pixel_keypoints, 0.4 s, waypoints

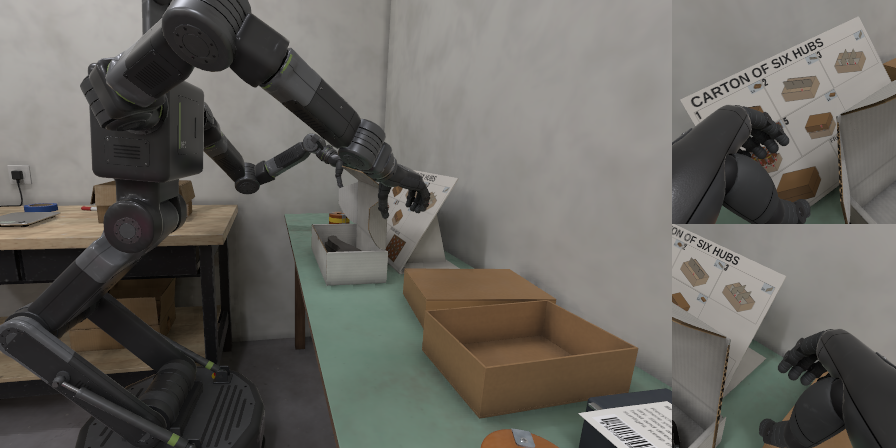R 142 -36 823, 5 77 63, 88 -34 34, 53, tips 15 13 124, 21 81 125, 4 80 125, -12 81 121, -27 83 109. L 61 -132 1259, 21 96 -19, -97 24 11, 61, tips 15 -9 124, 21 -85 125, 4 -85 125, -13 -85 122, -27 -87 109. Base. Camera 343, 2 -98 -21

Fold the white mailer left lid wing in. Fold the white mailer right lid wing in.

R564407500547484498576468501t500500500m500500500r500501500 L508394500506445499526438500t500500500i499500500m500499500r500500500l500499500 B500500500
